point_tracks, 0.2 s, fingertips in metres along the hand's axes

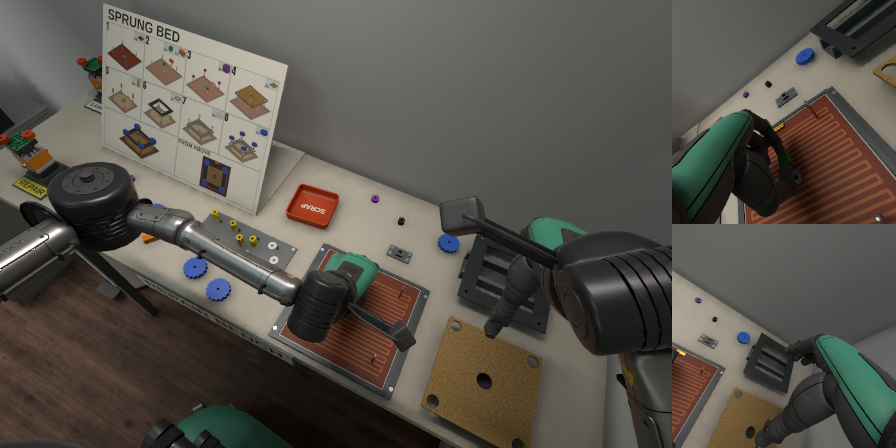R 197 68 402, -4 56 83, 52 -69 50, 96, tips 15 -12 123, 21 106 124, 4 106 125, -13 107 122, -28 104 102. L 38 129 615, 0 56 83, -44 75 -50, 3, tips 18 -34 106, 18 -58 108, 6 -45 63, -10 -42 56, -22 -42 51. Base. Camera 603, 4 -56 -83
0: (570.7, 224.4, 0.303)
1: (492.7, 325.8, 0.374)
2: (521.3, 245.9, 0.431)
3 thumb: (0.015, -0.012, 0.123)
4 index: (0.021, 0.106, 0.124)
5 middle: (0.004, 0.106, 0.125)
6 ring: (-0.013, 0.107, 0.122)
7 little: (-0.028, 0.104, 0.102)
10: (360.9, 265.9, 0.516)
11: (354.1, 303.0, 0.610)
12: (359.4, 291.9, 0.621)
13 thumb: (0.018, -0.034, 0.106)
14 index: (0.018, -0.058, 0.108)
15 middle: (0.006, -0.045, 0.063)
16 ring: (-0.010, -0.042, 0.056)
17 little: (-0.022, -0.042, 0.051)
base: (0.000, 0.000, 0.000)

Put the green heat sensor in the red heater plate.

0: (570.4, 224.2, 0.303)
1: (492.5, 325.6, 0.374)
2: (521.2, 245.8, 0.431)
10: (355.1, 274.9, 0.509)
11: (348.9, 310.8, 0.603)
12: (353.6, 300.7, 0.613)
13 thumb: (0.018, -0.039, 0.104)
14 index: (0.020, -0.052, 0.105)
16 ring: (-0.010, -0.042, 0.057)
17 little: (-0.021, -0.041, 0.052)
